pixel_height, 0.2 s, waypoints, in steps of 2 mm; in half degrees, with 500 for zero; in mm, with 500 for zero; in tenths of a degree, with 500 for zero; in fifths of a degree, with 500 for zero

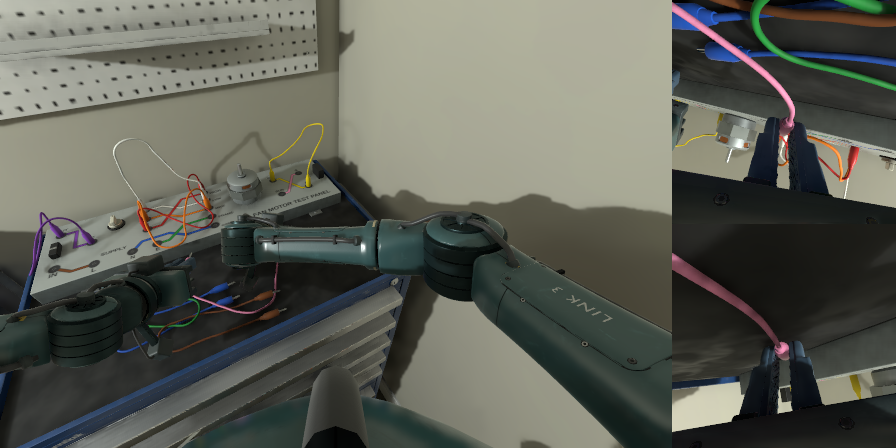R -109 451 454, 14 64 76, -98 0 18, 11. L -276 416 335, 1 51 86, -100 8 -4, 10. Base. Head 0 43. Camera 1427, 0 68 73, 100 0 0

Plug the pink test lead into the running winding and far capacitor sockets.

R284229498500508509489 L178264509499496492490 E497499
